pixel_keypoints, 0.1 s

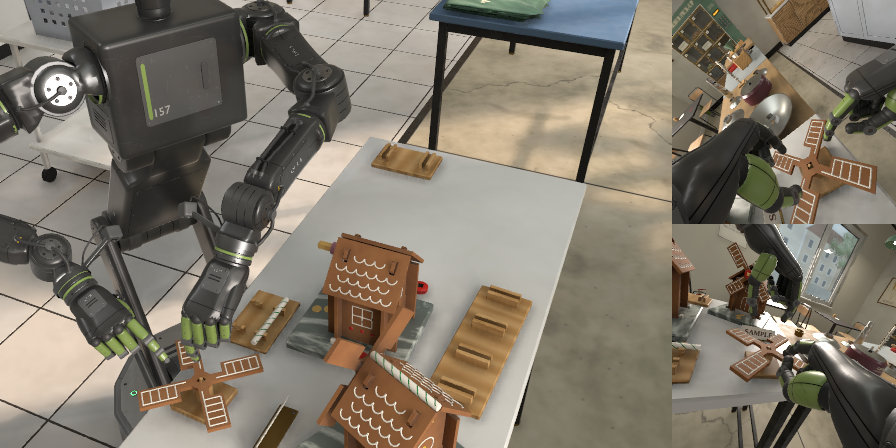R -315 212 1216, 48 76 44, 51 17 -85, 0, tips 33 78 94, 29 110 121, 6 41 64, -10 38 59, -22 38 54. L -199 183 1136, -3 83 56, 46 -48 75, 30, tips 15 -16 124, 15 -78 126, 6 -44 74, -10 -40 66, -21 -40 59. Base. Camera 954, 0 -80 -60

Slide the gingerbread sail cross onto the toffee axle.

R266619498307693501310698501t501500500i500501500m500500500l500500500 L358612511374686510356715510t500500500i500500500m500500500r500500500l499500499 B500500500
